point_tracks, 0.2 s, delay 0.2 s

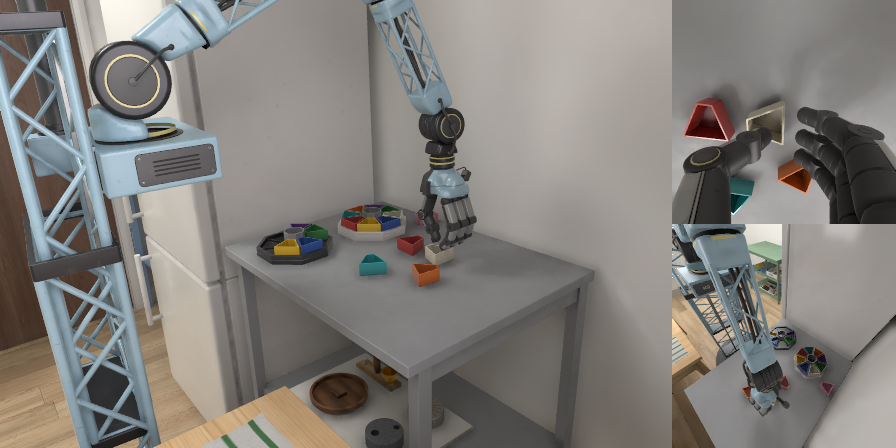R 269 31 1354, 8 95 30, 60 19 -77, 29, tips 0 -27 175, 30 24 178, 0 25 178, -30 25 178. Camera 579, -6 -94 -34
0: (441.9, 188.6, 1.318)
1: (435.7, 233.3, 1.373)
2: (450.6, 237.4, 1.335)
3: (0.000, -0.027, 0.175)
4: (0.030, 0.024, 0.178)
5: (0.000, 0.025, 0.178)
6: (-0.030, 0.025, 0.178)

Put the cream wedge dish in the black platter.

0: (441.6, 197.0, 1.325)
1: (436.7, 241.5, 1.376)
2: (449.1, 245.0, 1.345)
3: (0.000, -0.023, 0.176)
4: (0.030, 0.019, 0.178)
5: (0.000, 0.021, 0.178)
6: (-0.030, 0.021, 0.178)
